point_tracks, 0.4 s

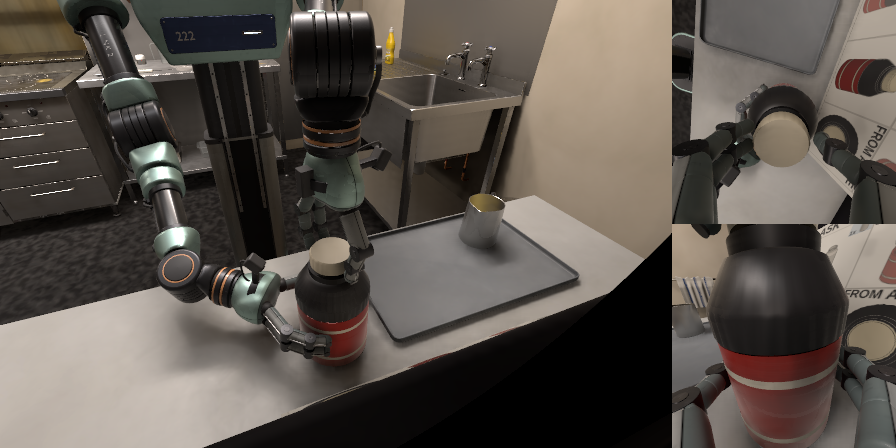R -10 135 506, 97 22 -10, -21 57 -80, 97, tips 0 -58 145, 12 55 147, -12 55 147. L -3 39 436, 1 81 58, 55 48 -68, 64, tips 0 41 145, 12 -40 146, -12 -41 146. Base. Camera 462, -1 -82 -58
0: (253.6, 293.0, 0.518)
1: (336.2, 284.6, 0.552)
2: (318.5, 344.9, 0.459)
3: (0.000, -0.058, 0.145)
4: (0.012, 0.055, 0.147)
5: (-0.012, 0.055, 0.147)
10: (331.3, 169.9, 0.367)
11: (350.9, 271.7, 0.407)
12: (316.1, 236.5, 0.465)
13: (0.000, 0.041, 0.145)
14: (0.012, -0.040, 0.146)
15: (-0.012, -0.041, 0.146)
base: (0.000, 0.000, 0.000)

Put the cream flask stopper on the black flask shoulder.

0: (253.4, 293.3, 0.518)
1: (335.0, 288.1, 0.546)
2: (319.7, 340.6, 0.465)
3: (0.000, -0.023, 0.143)
4: (0.012, 0.027, 0.146)
5: (-0.012, 0.025, 0.146)
10: (329.3, 168.4, 0.368)
11: (363.3, 254.7, 0.431)
12: (299.5, 249.0, 0.442)
13: (0.000, 0.041, 0.146)
